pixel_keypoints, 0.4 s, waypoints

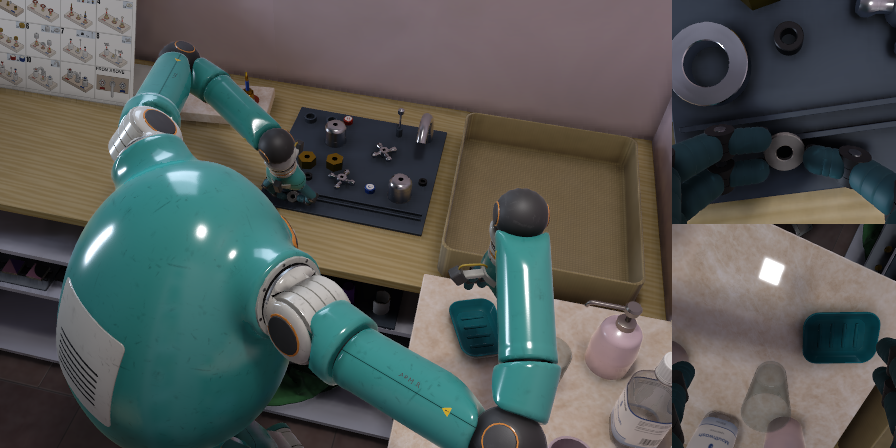R 244 147 1146, -2 68 73, -19 -72 67, 126, tips 0 -75 146, 12 74 147, -12 74 147. L -99 -62 1670, 9 40 91, 90 36 -25, 20, tips 0 21 129, 12 -16 130, -12 -17 131. Base. Camera 1187, 1 -68 -73

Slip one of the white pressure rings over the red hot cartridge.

R667566500t500500500i500500500m500500500 L449415495461455496452450494t500495499i500503499m500502499 B500500500
